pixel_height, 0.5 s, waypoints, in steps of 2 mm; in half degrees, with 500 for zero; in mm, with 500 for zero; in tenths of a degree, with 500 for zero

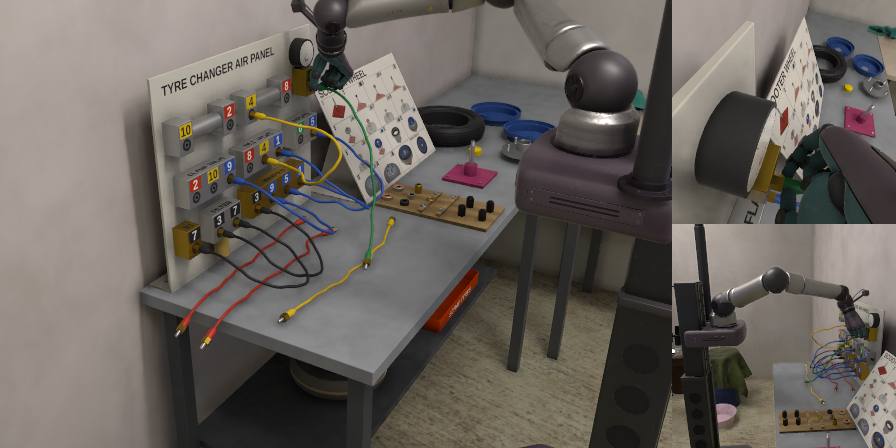R -44 511 1707, -43 90 10, 55 18 81, 0, tips 12 36 105, 18 58 109, 7 45 62, -10 43 56, -22 42 51. Base. Camera 1616, 0 45 89, 100 -1 0

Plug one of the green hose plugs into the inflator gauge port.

R315091553500498500499t507518490i504480486m500500500r500500500l501499501 B501500500
